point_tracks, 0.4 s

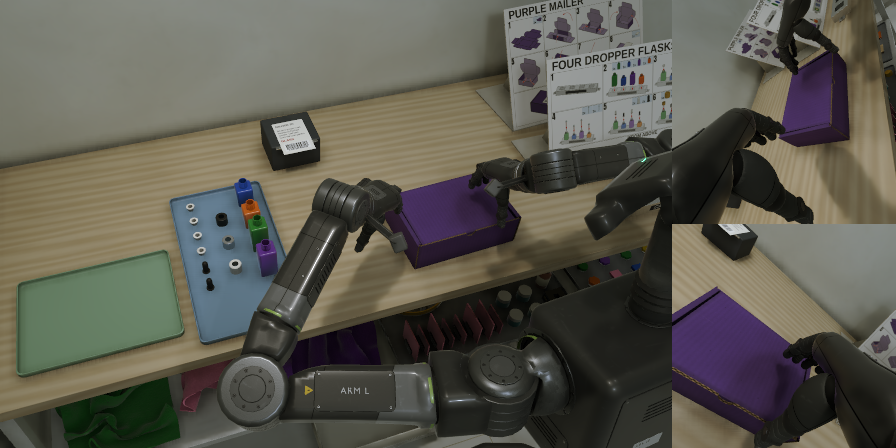R 310 -45 1300, -5 61 79, -37 -75 55, 95, tips 15 -8 124, 21 101 125, 4 103 125, -12 101 122, -27 96 107. L 78 4 1180, -4 48 88, -63 67 -39, 94, tips 15 8 124, 21 -101 126, 4 -101 125, -13 -101 122, -28 -101 104. Base. Camera 1838, 2 -68 -73
0: (502.1, 160.5, 1.205)
1: (501.4, 222.0, 1.268)
2: (473.1, 181.1, 1.332)
3: (0.015, -0.008, 0.124)
4: (0.021, 0.101, 0.125)
5: (0.004, 0.103, 0.125)
6: (-0.012, 0.101, 0.122)
7: (-0.027, 0.096, 0.107)
10: (383.8, 191.2, 1.075)
11: (357.9, 246.1, 1.158)
12: (395.3, 205.0, 1.202)
13: (0.015, 0.008, 0.124)
14: (0.021, -0.101, 0.126)
15: (0.004, -0.101, 0.125)
16: (-0.013, -0.101, 0.122)
17: (-0.028, -0.101, 0.104)
base: (0.000, 0.000, 0.000)

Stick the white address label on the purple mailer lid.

0: (526.0, 145.8, 1.189)
1: (524.0, 208.7, 1.251)
2: (494.5, 168.4, 1.315)
3: (0.015, -0.007, 0.125)
5: (0.004, 0.101, 0.125)
7: (-0.028, 0.100, 0.104)
10: (384.6, 191.2, 1.074)
11: (358.5, 246.1, 1.157)
12: (396.1, 205.0, 1.202)
14: (0.021, -0.100, 0.126)
16: (-0.013, -0.102, 0.122)
